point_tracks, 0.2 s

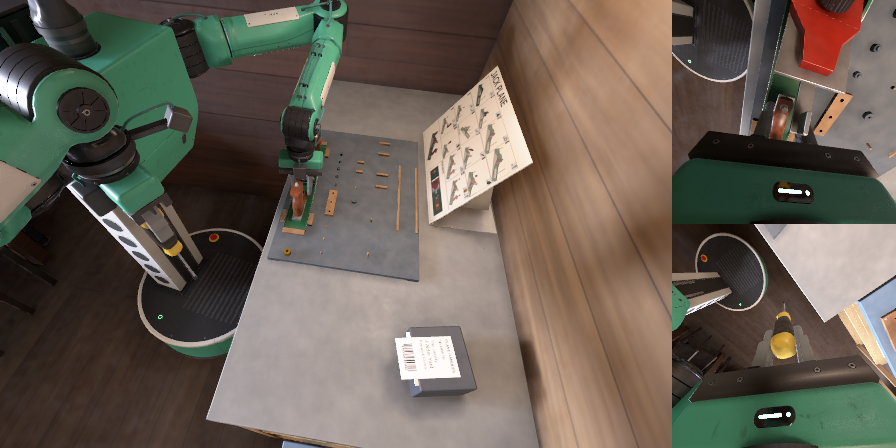R -264 2 457, -4 58 81, 78 53 -33, 28. L -96 -98 890, -5 65 76, 100 5 2, 29. Base. Camera 716, 4 -59 -81
0: (109.9, 164.3, 0.359)
1: (144.8, 215.8, 0.465)
2: (164.4, 233.4, 0.449)
10: (299.9, 154.0, 0.799)
11: (309.9, 188.9, 0.890)
12: (292.8, 188.0, 0.889)
base: (0.000, 0.000, 0.000)

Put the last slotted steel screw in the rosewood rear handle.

0: (110.0, 164.2, 0.359)
1: (150.5, 220.8, 0.460)
2: (158.7, 228.1, 0.454)
10: (299.8, 150.1, 0.789)
11: (310.0, 185.8, 0.881)
12: (292.8, 184.9, 0.880)
